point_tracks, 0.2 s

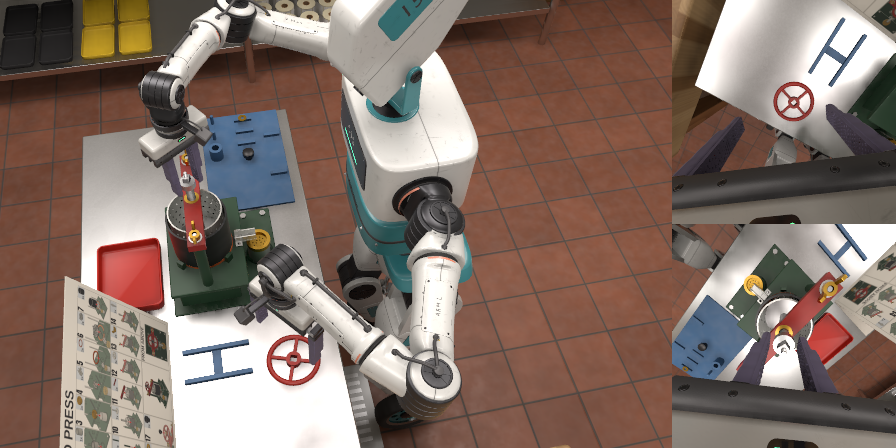R -309 -87 1397, -1 57 82, -69 59 -42, 42. L -94 219 1316, -1 57 82, -77 -53 36, 128. Base. Camera 1409, 1 -57 -82
0: (175.8, 142.4, 1.299)
1: (197.9, 172.8, 1.410)
2: (174.4, 189.5, 1.384)
10: (283.9, 306.1, 1.218)
11: (259.5, 313.4, 1.343)
12: (315.9, 357.7, 1.289)
base: (0.000, 0.000, 0.000)

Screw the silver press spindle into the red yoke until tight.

0: (176.0, 142.5, 1.299)
1: (192.7, 170.2, 1.414)
2: (179.9, 192.4, 1.380)
10: (283.8, 306.2, 1.218)
11: (259.3, 313.3, 1.343)
12: (315.7, 357.7, 1.290)
